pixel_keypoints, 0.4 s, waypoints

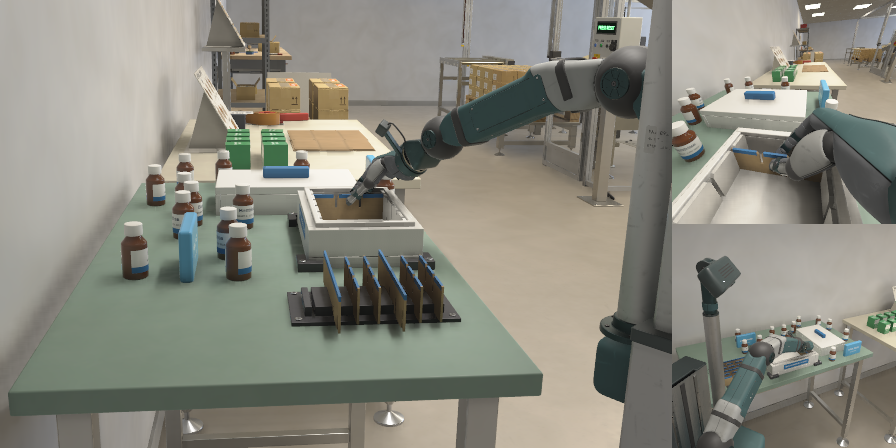R 31 -52 1482, -71 67 22, 3 -28 96, 0, tips 15 37 125, 16 56 126, 6 45 64. Base. Camera 393, 2 -97 -26

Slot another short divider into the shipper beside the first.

R560394500515460498515456502t500496500i499505500m500499507 B500500500
